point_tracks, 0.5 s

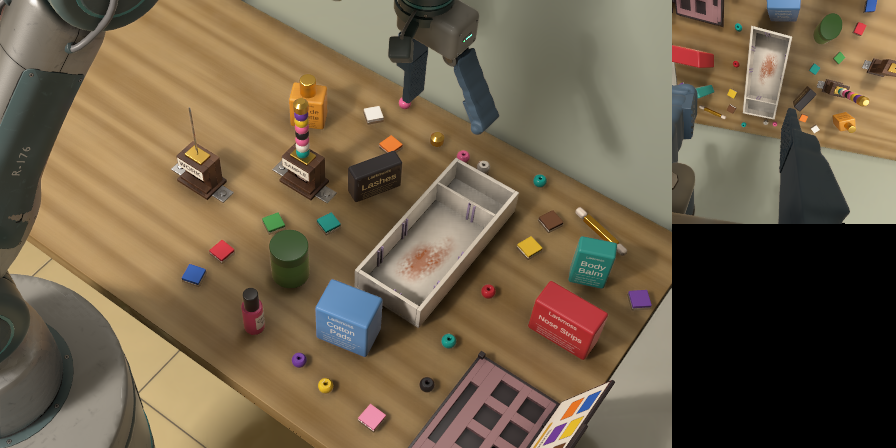R 99 -162 1239, 0 59 81, -75 -53 39, 90. Base. Camera 1176, 0 -59 -81
0: (423.4, 15.0, 1.142)
1: (452.6, 111.9, 1.218)
2: (381.6, 68.2, 1.261)
base: (0.000, 0.000, 0.000)

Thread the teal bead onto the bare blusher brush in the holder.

0: (426.4, 40.0, 1.139)
1: (445.1, 125.3, 1.224)
2: (396.1, 100.9, 1.248)
